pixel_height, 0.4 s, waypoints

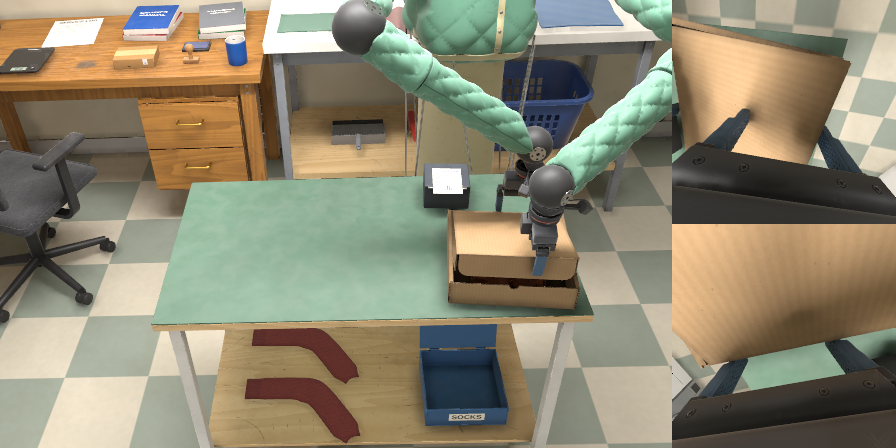R 428 1116 1416, 0 100 0, -99 0 11, 108. L 403 1045 1189, 2 99 17, -11 17 -98, 92. Base. Camera 1165, -2 62 78, 100 4 0

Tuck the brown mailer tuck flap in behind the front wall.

R521214049500500500500 L535252118501500500499 B500500500
